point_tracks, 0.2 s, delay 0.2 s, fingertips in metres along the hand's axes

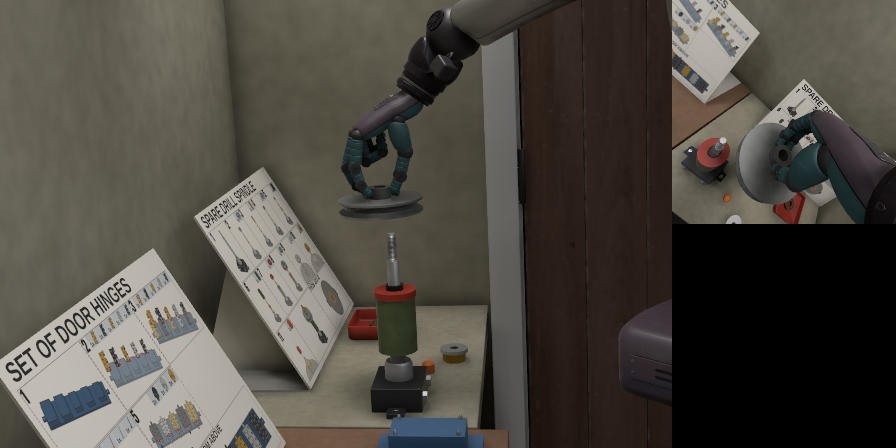R 63 -52 1488, 6 97 22, -100 6 0, 23, tips 15 28 124, 24 66 125, 6 67 125, -10 43 56, -22 42 51. Base. Camera 559, -7 -98 -21
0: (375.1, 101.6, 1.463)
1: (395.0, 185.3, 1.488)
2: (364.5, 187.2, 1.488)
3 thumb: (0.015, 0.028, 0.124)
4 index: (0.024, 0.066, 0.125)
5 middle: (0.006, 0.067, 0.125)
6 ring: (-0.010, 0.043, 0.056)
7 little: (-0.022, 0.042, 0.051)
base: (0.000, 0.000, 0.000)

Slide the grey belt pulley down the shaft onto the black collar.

0: (383.3, 99.6, 1.390)
1: (398.8, 188.0, 1.415)
2: (377.6, 189.4, 1.415)
3 thumb: (0.017, 0.053, 0.115)
4 index: (0.022, 0.053, 0.121)
5 middle: (0.006, 0.055, 0.121)
7 little: (-0.022, 0.042, 0.050)
